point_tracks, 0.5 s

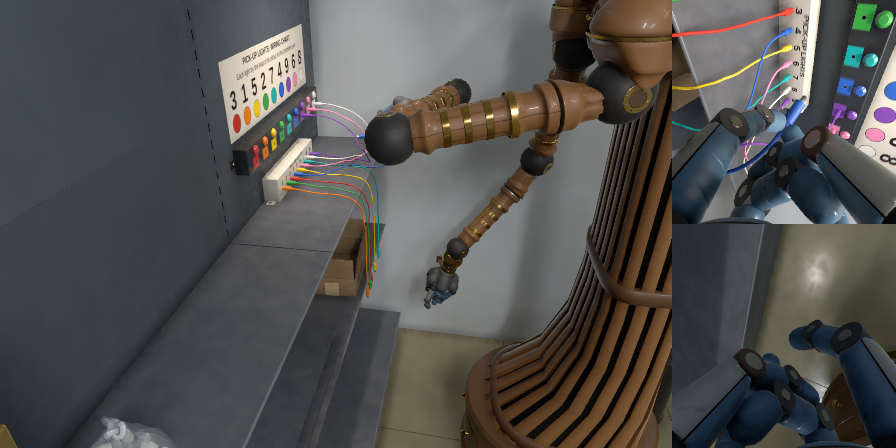R 385 318 2003, -24 81 54, 70 53 -48, 0, tips 0 28 136, 20 1 179, 0 -24 92, -20 0 178. L 106 -266 1501, -77 29 57, -63 -18 -76, 0, tips 0 -29 136, 10 -1 178, 0 26 90, -10 -1 178. Base. Camera 1641, -5 -88 -48
0: (441.3, 279.9, 1.938)
1: (428.7, 300.7, 2.008)
2: (432.7, 303.7, 1.998)
3: (0.000, 0.028, 0.136)
4: (0.020, 0.001, 0.179)
5: (0.000, -0.024, 0.092)
6: (-0.020, 0.000, 0.178)
10: (403.9, 118.2, 1.433)
11: (368.2, 133.6, 1.493)
12: (372.0, 135.7, 1.508)
13: (0.000, -0.029, 0.136)
14: (0.010, -0.001, 0.178)
15: (0.000, 0.026, 0.090)
16: (-0.010, -0.001, 0.178)
base: (0.000, 0.000, 0.000)

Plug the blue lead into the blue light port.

0: (441.3, 279.9, 1.938)
1: (428.8, 300.7, 2.008)
2: (432.7, 303.7, 1.998)
3: (0.000, 0.035, 0.122)
4: (0.020, 0.000, 0.179)
5: (0.000, -0.023, 0.105)
10: (389.6, 99.8, 1.432)
11: (357.1, 118.5, 1.501)
12: (361.7, 122.2, 1.512)
13: (0.000, -0.034, 0.124)
14: (-0.005, -0.001, 0.169)
15: (0.000, 0.025, 0.102)
16: (0.004, 0.000, 0.169)
